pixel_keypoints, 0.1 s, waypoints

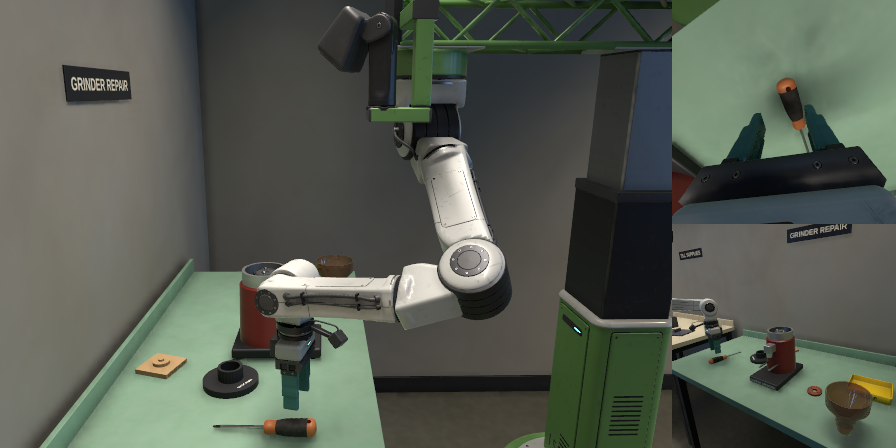R -75 324 1023, 0 97 24, -24 24 -94, 56. Base. Camera 640, 0 -97 -24

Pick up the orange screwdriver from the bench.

R461677491465747491459781489 B500500500
